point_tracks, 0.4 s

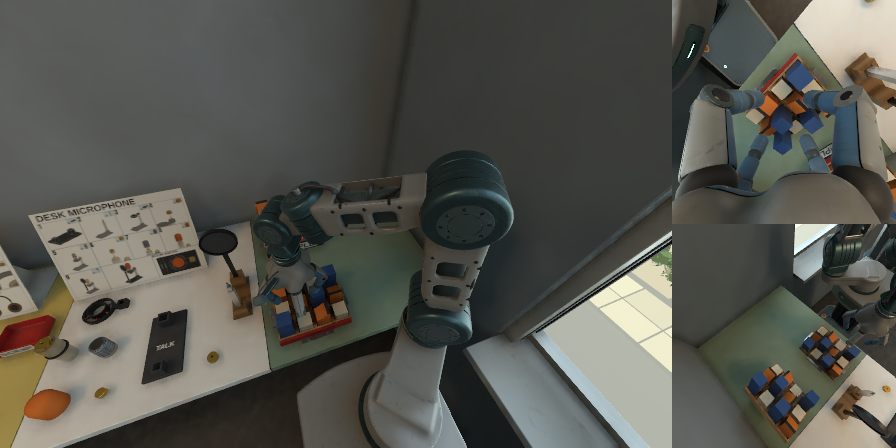R -101 176 626, 0 69 72, -32 -68 66, 75, tips 0 -47 157, 47 0 157, 0 47 157, -47 0 157. Base. Camera 779, 0 -70 -72
0: (288.7, 265.6, 0.539)
1: (299.3, 309.8, 0.595)
2: (291.3, 277.2, 0.657)
3: (0.000, -0.047, 0.157)
4: (0.047, 0.000, 0.157)
5: (0.000, 0.047, 0.157)
6: (-0.047, 0.000, 0.157)
base: (0.000, 0.000, 0.000)

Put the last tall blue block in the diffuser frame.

done
